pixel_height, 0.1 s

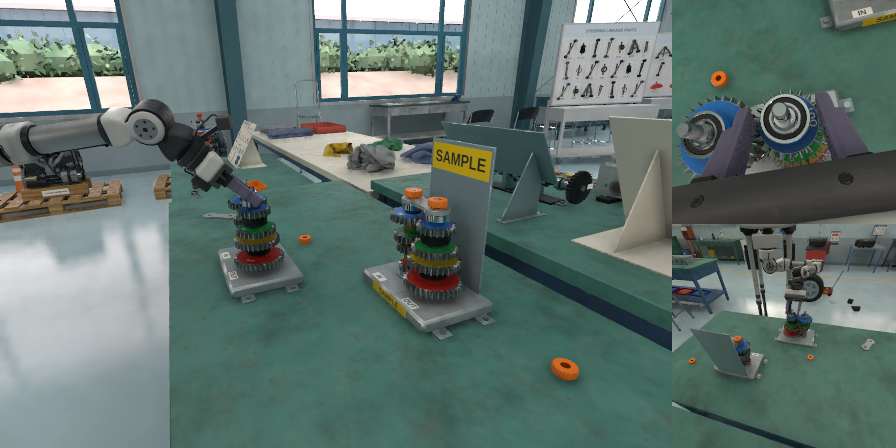R -179 206 738, 66 70 27, 39 -1 -92, 53. Base. Camera 389, -1 35 94, 100 3 0

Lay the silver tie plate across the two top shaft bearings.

R245195185500500501500 B500500500
